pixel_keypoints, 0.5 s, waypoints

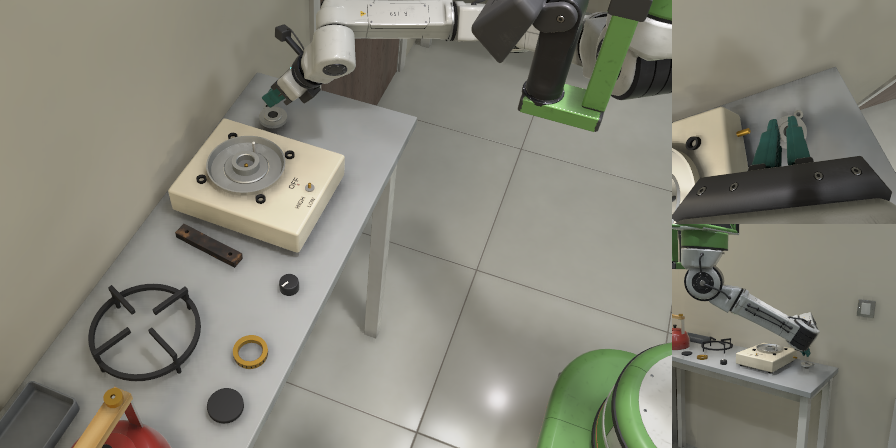R -130 -263 1549, -57 22 79, 52 -65 56, 14. Base. Camera 1109, 1 -64 -77

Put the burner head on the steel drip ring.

R468283507424335497450295518 B500500500
